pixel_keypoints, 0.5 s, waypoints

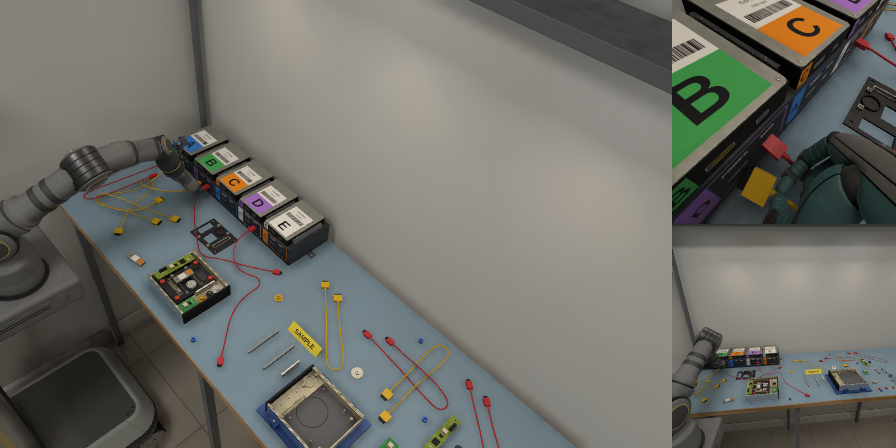R -458 -117 1689, -16 16 97, 67 74 -1, 0, tips 15 33 91, 16 45 93, 5 37 53. Base. Camera 1203, 10 -69 -72

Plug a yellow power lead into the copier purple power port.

R355429504357440503361447503t501510494i501491495m500500500 B500500500
